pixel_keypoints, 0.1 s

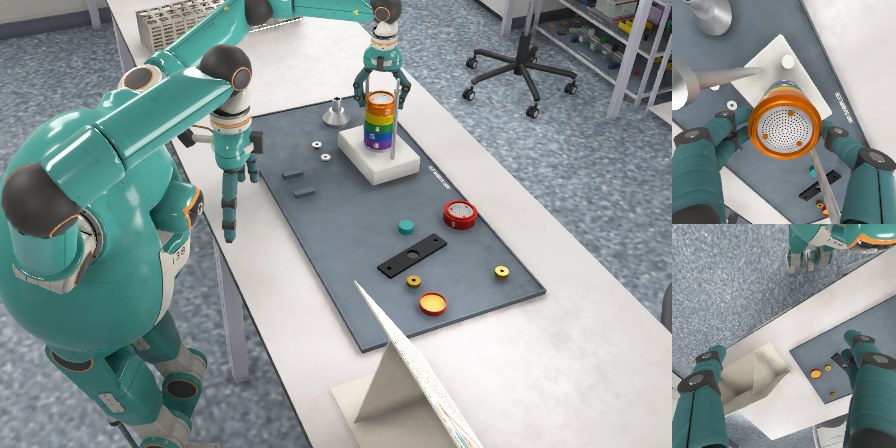R -154 -35 1176, -1 76 65, 9 -65 76, 126, tips 0 -75 146, 12 74 147, -12 74 147. L 107 -294 1766, -1 76 65, 97 16 -18, 71, tips 0 46 145, 12 -42 147, -12 -42 147. Base. Camera 1108, 1 -76 -65

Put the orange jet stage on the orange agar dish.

R397372500 L546243497564314496524307497t500504500i500496500m500496500 B500500500
